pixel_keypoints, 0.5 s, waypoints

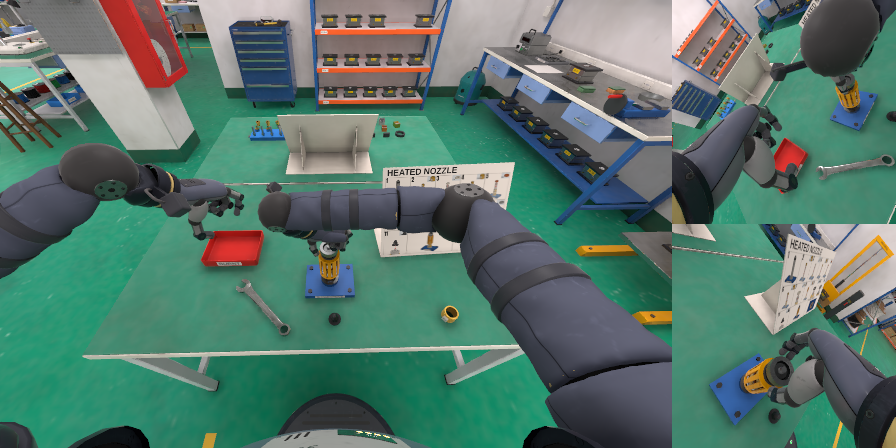R -20 60 617, 0 66 75, 88 -35 31, 54, tips 15 12 125, 24 81 125, 6 81 125, -10 40 66, -21 39 59. L -238 1 505, 0 67 75, -49 65 -58, 38, tips 15 -10 114, 15 -83 115, 7 -44 74, -10 -40 66, -21 -39 60. Base. Head 0 48. Camera 685, 0 -67 -74

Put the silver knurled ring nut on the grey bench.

R490486501484538507500528493t501519497i500491500m500490499r500500498l500500498 L366432499377514495401485502t500500500i500500500m500500500r500500499l500500500
